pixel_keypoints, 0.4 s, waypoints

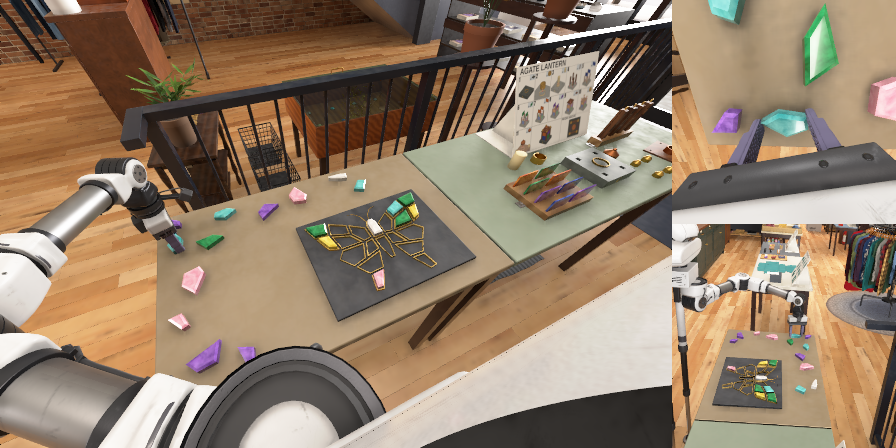R -435 44 689, 0 65 76, 63 59 -51, 59. Base. Camera 574, 0 -65 -76

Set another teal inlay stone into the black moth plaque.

R314462462335501463343524470 B500500500
